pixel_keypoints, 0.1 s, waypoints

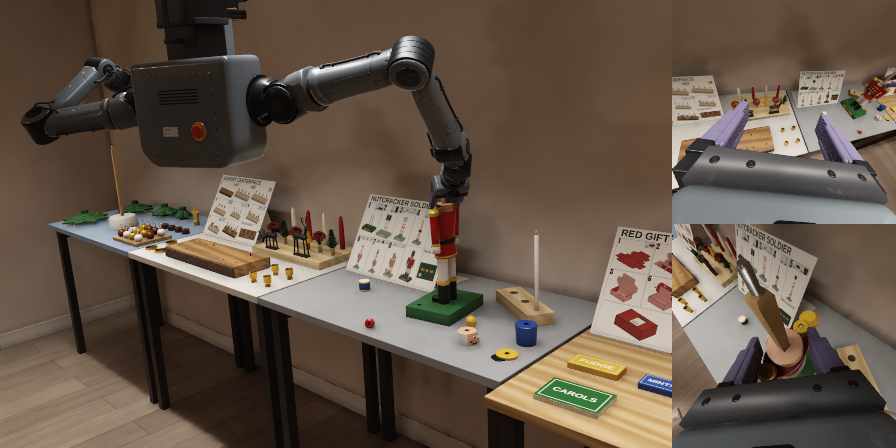R 315 -62 1930, -2 45 89, 99 -9 7, 64. L -553 -409 2302, 85 33 42, 37 19 -91, 94. Base. Camera 1532, -7 -97 -23

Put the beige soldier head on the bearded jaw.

R615431493594464494622461494 L307301500343323500338322500 B500500500
